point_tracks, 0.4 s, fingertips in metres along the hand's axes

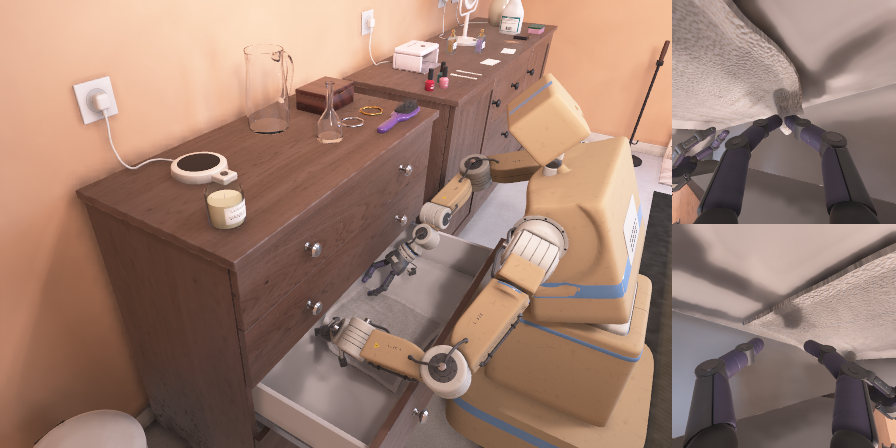R 102 193 1502, -72 65 23, 22 53 -82, 47, tips 0 -32 146, 0 31 147. L -19 290 1343, -21 12 97, -96 14 -23, 2, tips 0 9 147, 0 -9 149. Camera 1020, 1 -84 -55
0: (396.4, 260.1, 1.475)
1: (364.8, 277.9, 1.529)
2: (370.6, 291.3, 1.474)
3 thumb: (0.000, -0.032, 0.146)
4 index: (0.000, 0.031, 0.147)
10: (337.7, 330.7, 1.226)
11: (324.6, 327.3, 1.340)
12: (332.1, 325.8, 1.345)
13 thumb: (0.000, 0.009, 0.147)
14 index: (0.000, -0.009, 0.149)

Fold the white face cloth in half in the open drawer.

0: (392.2, 256.1, 1.506)
1: (360.5, 276.0, 1.544)
2: (369.0, 288.1, 1.492)
3 thumb: (0.000, -0.031, 0.146)
10: (337.7, 330.7, 1.226)
11: (324.9, 327.3, 1.340)
12: (331.8, 325.9, 1.345)
13 thumb: (0.000, -0.003, 0.143)
14 index: (0.000, 0.008, 0.141)
